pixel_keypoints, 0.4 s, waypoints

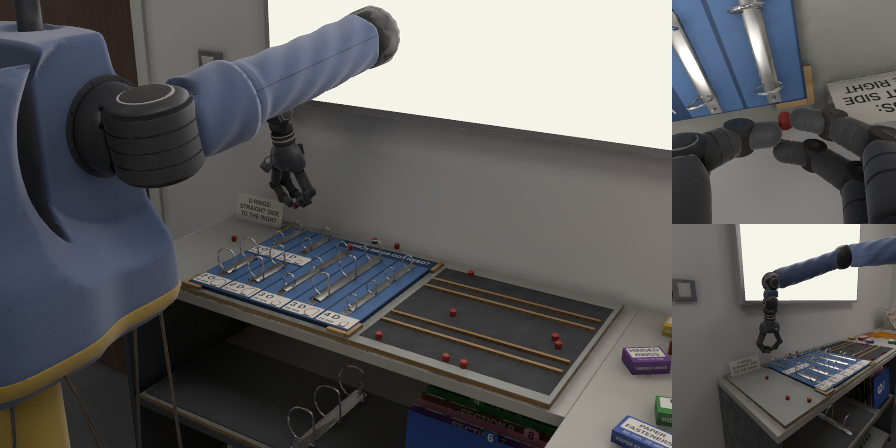R -101 -54 2118, 16 86 49, -66 -27 70, 0, tips 0 -13 159, 15 14 162, -15 1 157. Base. Camera 1599, -1 -93 -36

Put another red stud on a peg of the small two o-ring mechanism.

R459432506470493506465491506t500508495i500486493m500499500 B500500500
